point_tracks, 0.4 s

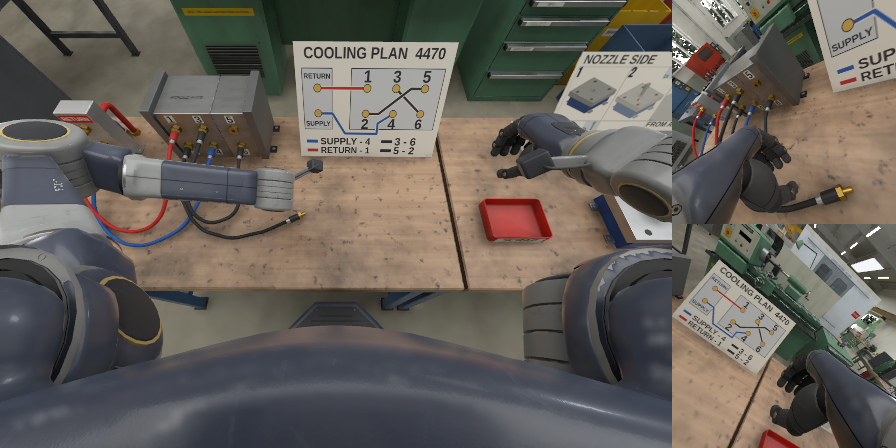R 299 -113 454, 0 21 98, 0 -98 21, 26, tips 15 26 124, 21 67 125, 4 68 126, -12 68 122, -28 70 110. L -163 -62 661, -1 42 91, 59 74 -34, 26, tips 15 -26 124, 21 -68 126, 4 -67 126, -12 -68 121, -28 -70 110. Base. Head 0 66. Camera 1521, 0 -41 -91
0: (558.9, 119.6, 0.336)
1: (502.7, 172.2, 0.449)
2: (499.3, 148.5, 0.459)
3: (0.015, 0.026, 0.124)
4: (0.021, 0.067, 0.125)
5: (0.004, 0.068, 0.126)
6: (-0.012, 0.068, 0.122)
7: (-0.028, 0.070, 0.110)
10: (261.3, 171.7, 0.553)
11: (277.3, 205.8, 0.654)
12: (268.4, 193.4, 0.669)
13: (0.015, -0.026, 0.124)
14: (0.021, -0.068, 0.126)
15: (0.004, -0.067, 0.126)
16: (-0.012, -0.068, 0.121)
17: (-0.028, -0.070, 0.110)
base: (0.000, 0.000, 0.000)
head: (0.000, 1.150)

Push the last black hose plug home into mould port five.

0: (558.7, 119.6, 0.337)
1: (502.5, 172.2, 0.449)
2: (499.1, 148.5, 0.459)
5: (0.004, 0.068, 0.125)
6: (-0.012, 0.067, 0.122)
7: (-0.028, 0.069, 0.110)
10: (269.6, 185.0, 0.549)
11: (283.9, 217.5, 0.649)
12: (277.1, 203.7, 0.666)
15: (0.003, -0.067, 0.125)
17: (-0.028, -0.069, 0.110)
head: (0.001, 1.149)
